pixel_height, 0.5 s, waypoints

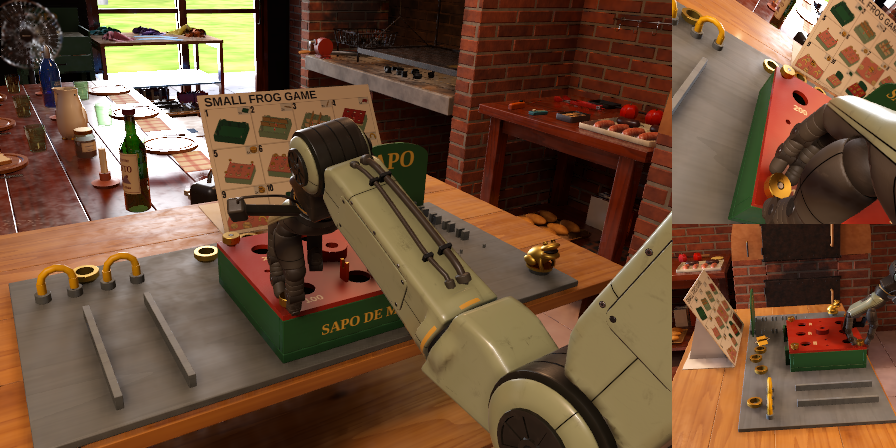R -49 411 715, 0 100 0, -24 0 97, 24, tips 19 35 149, 31 78 150, 8 77 150, -13 48 80. Base. Camera 522, 1 39 92, 100 -3 0

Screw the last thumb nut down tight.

R289293111500504500480t503524492i498488496m499489495r500500496 B500500500
